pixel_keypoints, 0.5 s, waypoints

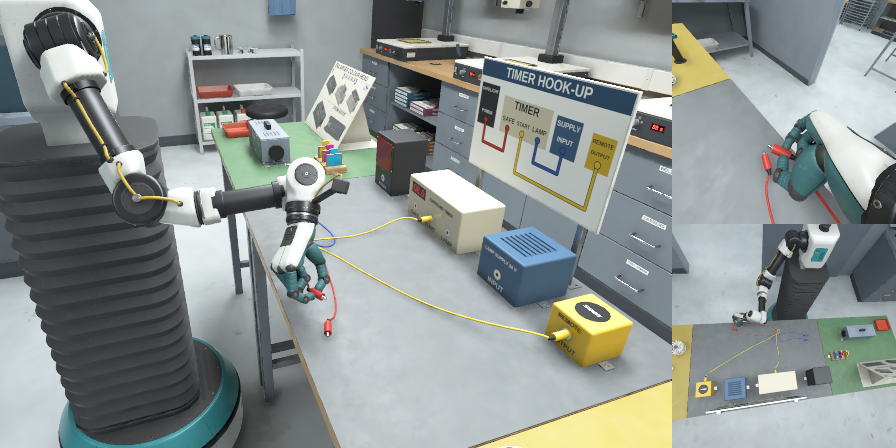R -36 134 833, 40 90 19, -62 42 -66, 2, tips 18 34 106, 18 57 108, 7 45 62, -10 43 56, -22 42 50. Base. Camera 567, 1 -89 -46

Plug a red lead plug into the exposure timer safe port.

R452521501482606498476612503t501508496i502490493m500499500r500500500l501499500 B522519601
